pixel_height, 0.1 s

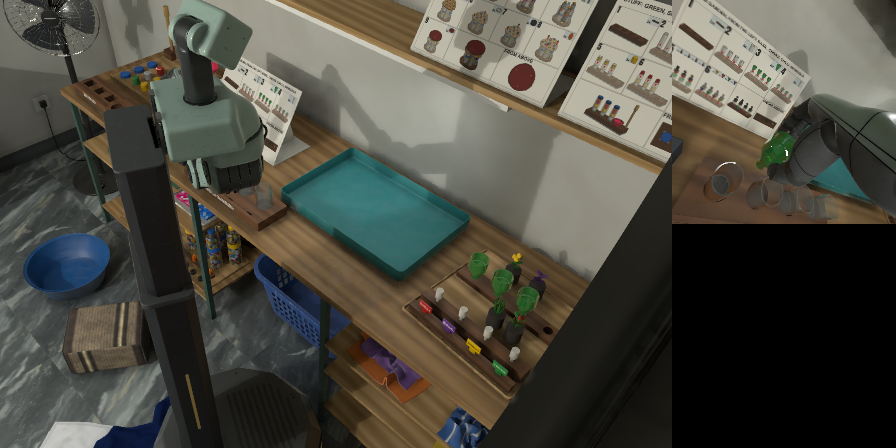R -359 1173 1774, 9 99 5, 82 -11 56, 51, tips 20 20 149, 31 90 150, 8 90 150, -13 51 67. Base. Camera 1400, 2 68 74, 100 -3 0

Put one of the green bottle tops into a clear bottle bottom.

R208123226501498501485t500513498i499494499m501493498r500499501 B500500500
